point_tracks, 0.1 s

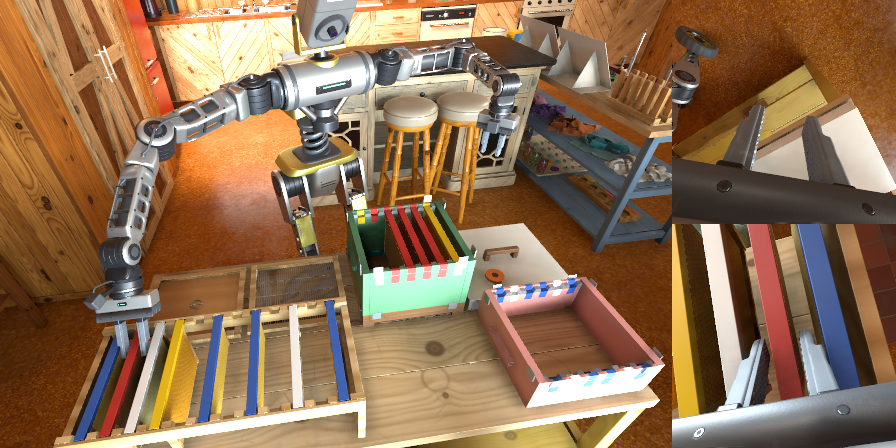R -424 266 790, 10 99 8, -99 11 -7, 29. L 502 -240 1213, 5 78 62, 78 36 -51, 36. Base. Camera 821, -4 -79 -62
0: (125.9, 293.7, 0.780)
1: (146.1, 347.6, 0.792)
2: (122.3, 350.6, 0.789)
10: (498.2, 113.5, 1.138)
11: (498.6, 151.3, 1.199)
12: (481.4, 146.9, 1.227)
base: (0.000, 0.000, 0.000)

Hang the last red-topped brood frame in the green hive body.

0: (125.9, 293.7, 0.781)
1: (139.1, 348.5, 0.791)
2: (129.4, 349.8, 0.790)
10: (498.2, 113.4, 1.138)
11: (498.6, 151.3, 1.199)
12: (481.4, 146.8, 1.227)
